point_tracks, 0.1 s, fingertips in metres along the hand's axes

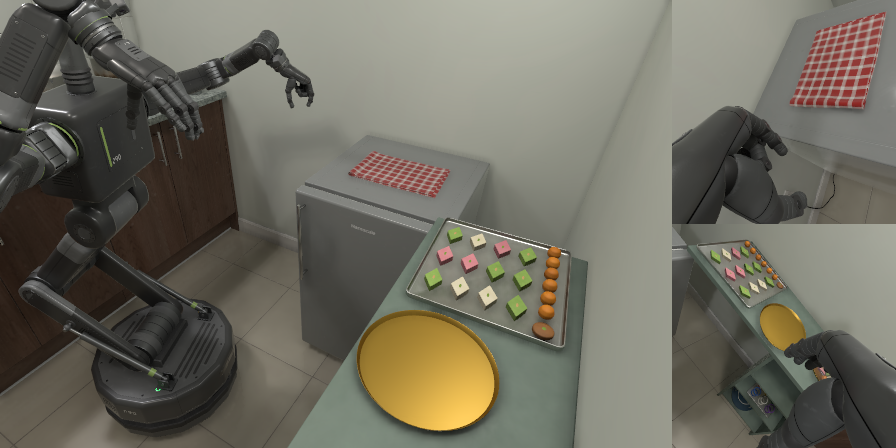R -290 -166 680, -2 82 57, 99 11 -12, 96, tips 15 -12 123, 21 106 124, 4 106 125, -13 107 122, -28 104 102. L -126 -426 1430, -2 82 57, -96 15 -25, 28, tips 15 -17 124, 15 -76 125, 6 -44 75, -10 -40 66, -22 -39 60. Base. Camera 655, 2 -82 -57
0: (145.0, 48.3, 0.612)
1: (130.9, 121.9, 0.687)
2: (195.1, 127.2, 0.672)
3 thumb: (0.015, -0.012, 0.123)
4 index: (0.021, 0.106, 0.124)
5 middle: (0.004, 0.106, 0.125)
6 ring: (-0.013, 0.107, 0.122)
7 little: (-0.028, 0.104, 0.102)
10: (298.3, 67.4, 1.362)
11: (292.8, 103.2, 1.424)
12: (306.0, 102.2, 1.436)
13 thumb: (0.015, -0.017, 0.124)
14 index: (0.015, -0.076, 0.125)
15 middle: (0.006, -0.044, 0.075)
16 ring: (-0.010, -0.040, 0.066)
17 little: (-0.022, -0.039, 0.060)
base: (0.000, 0.000, 0.000)

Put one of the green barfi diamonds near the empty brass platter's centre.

0: (144.0, 47.9, 0.611)
1: (130.1, 121.5, 0.687)
2: (194.3, 126.8, 0.672)
10: (297.9, 67.3, 1.362)
11: (292.5, 103.1, 1.424)
12: (305.7, 102.0, 1.436)
16 ring: (-0.010, -0.041, 0.066)
base: (0.002, 0.000, -0.002)
